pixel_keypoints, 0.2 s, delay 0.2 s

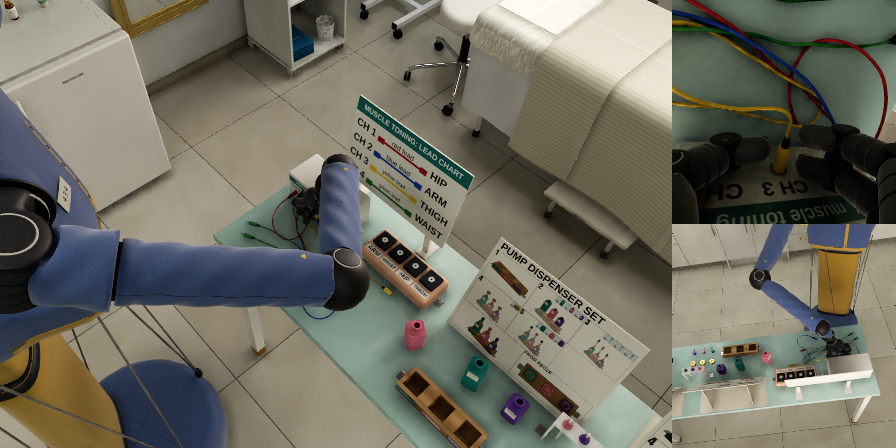R -66 -16 1847, -18 33 93, -77 -63 7, 21, tips 0 -23 159, 15 21 160, -15 21 160. Base. Camera 2337, 0 -60 -80

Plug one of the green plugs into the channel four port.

R480466483479493484469485483t500500500i500500500m500501500 B500500500
